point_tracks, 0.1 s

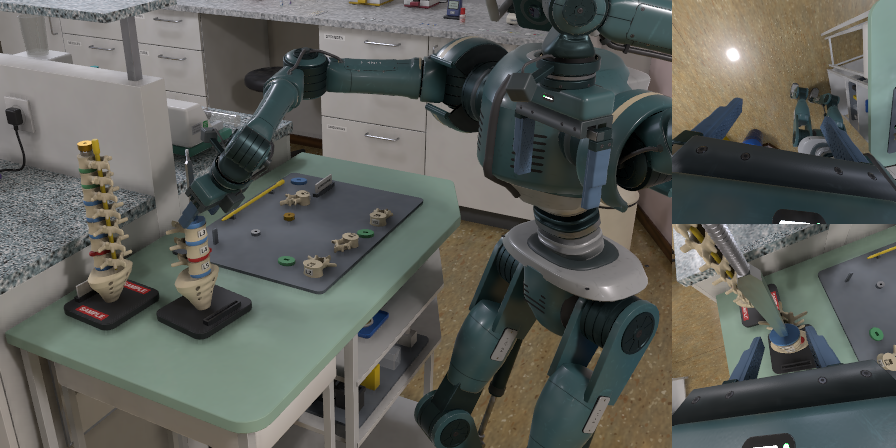R -251 -18 1450, -51 51 70, 61 -36 71, 59. L 265 -53 954, 2 90 44, -46 -38 80, 110. Base. Camera 1639, -2 -90 -44
0: (225.1, 177.2, 1.367)
1: (182.4, 220.8, 1.422)
2: (213.6, 205.6, 1.478)
10: (564.9, 82.0, 0.901)
11: (519.6, 161.8, 1.006)
12: (593.1, 198.2, 0.902)
base: (0.000, 0.000, 0.000)

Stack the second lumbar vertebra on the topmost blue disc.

0: (244.5, 166.9, 1.350)
1: (200.4, 211.1, 1.405)
2: (230.6, 196.4, 1.460)
10: (565.2, 82.0, 0.901)
11: (519.9, 161.8, 1.006)
12: (593.5, 198.3, 0.902)
